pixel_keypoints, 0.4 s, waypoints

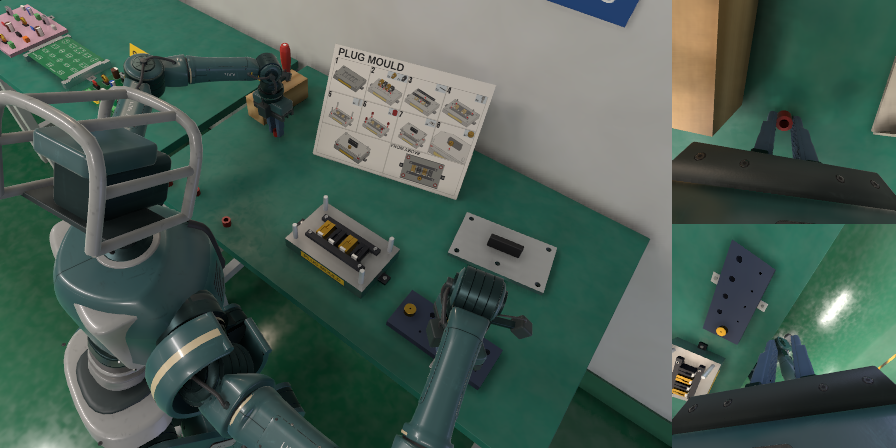R 184 223 794, -3 62 78, 10 78 -62, 21. L -175 -275 1381, 0 61 80, 78 50 -38, 21. Base. Camera 944, 2 -61 -79

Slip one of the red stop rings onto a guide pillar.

R624648500605678500610712500 L436282450443338456437334451 B500500500
